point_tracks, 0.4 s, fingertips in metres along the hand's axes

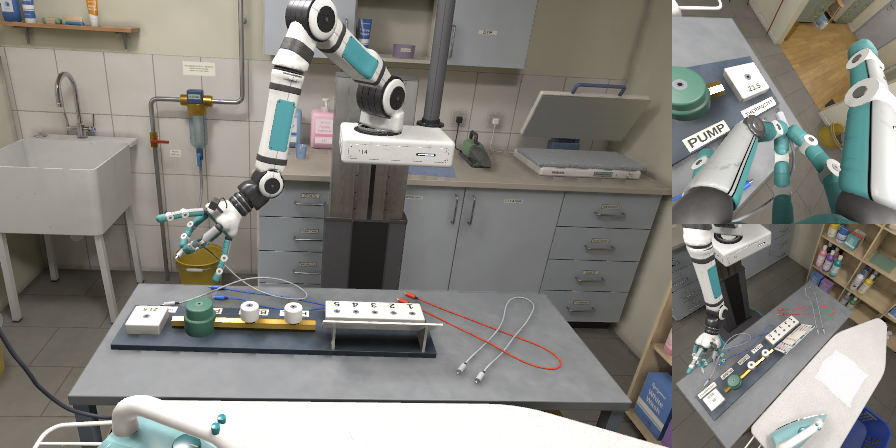R -361 57 1187, -75 64 -15, -35 -19 92, 3, tips 0 -7 144, 98 -32 141, 8 7 146, -9 7 146, -98 -32 141. Base. Camera 706, 6 -91 -40
0: (225.4, 214.8, 1.205)
1: (186.9, 247.4, 1.177)
2: (186.3, 245.2, 1.198)
3 thumb: (0.000, -0.007, 0.144)
4 index: (0.098, -0.032, 0.141)
5 middle: (0.008, 0.007, 0.146)
6 ring: (-0.009, 0.007, 0.146)
7 little: (-0.098, -0.032, 0.141)
base: (0.000, 0.000, 0.000)

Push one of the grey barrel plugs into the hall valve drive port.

0: (232.7, 211.2, 1.201)
1: (197.7, 247.0, 1.164)
2: (194.1, 243.7, 1.178)
3 thumb: (0.000, -0.006, 0.144)
4 index: (0.098, -0.032, 0.140)
5 middle: (0.004, 0.006, 0.144)
6 ring: (-0.004, 0.006, 0.144)
